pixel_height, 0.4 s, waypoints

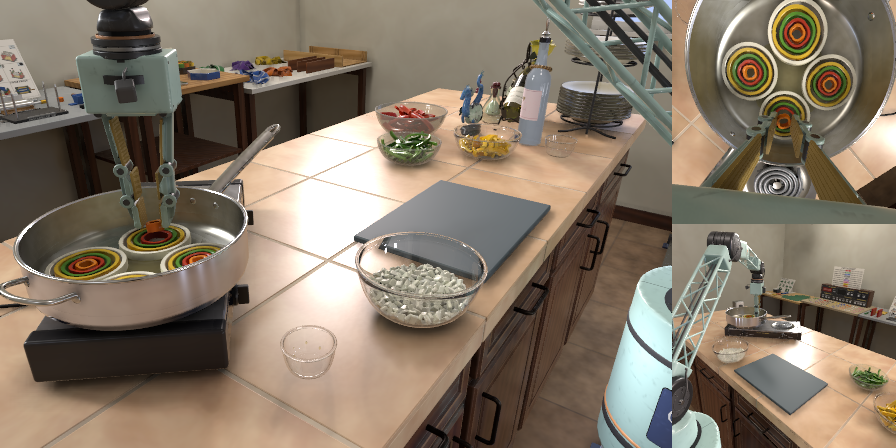R -289 340 762, -1 100 0, -100 -1 -8, 28. Base. Camera 493, 0 43 90, 100 0 0

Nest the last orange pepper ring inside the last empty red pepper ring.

R152218139513500501495 B500500500
